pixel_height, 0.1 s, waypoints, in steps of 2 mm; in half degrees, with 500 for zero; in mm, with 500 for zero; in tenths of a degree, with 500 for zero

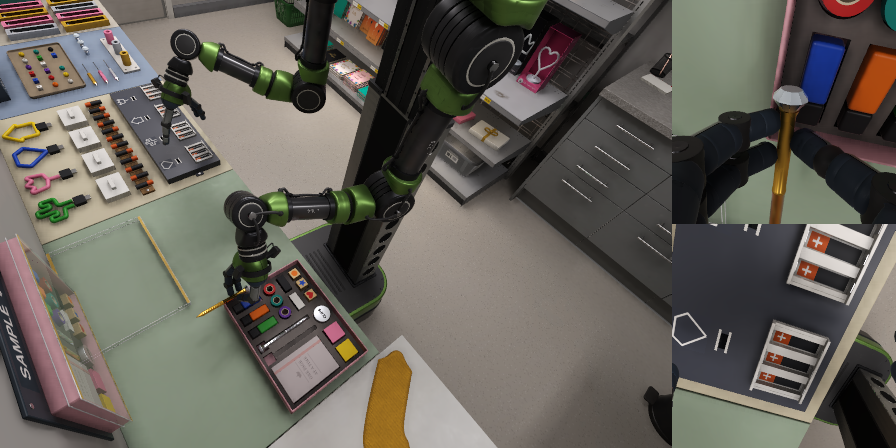R -342 772 869, 0 100 0, 45 0 89, 126, tips 0 -75 146, 12 74 147, -12 74 147. L -102 810 362, -28 95 -12, 67 11 -73, 6, tips 0 12 145, 12 -10 147, -12 -11 147. Base. Camera 1730, 13 80 58, 99 -16 0

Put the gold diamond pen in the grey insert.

R182126479500500500500t500500500i500500500m500500500 L247304460521397543495t500496499i500504499m500504499 B500500500
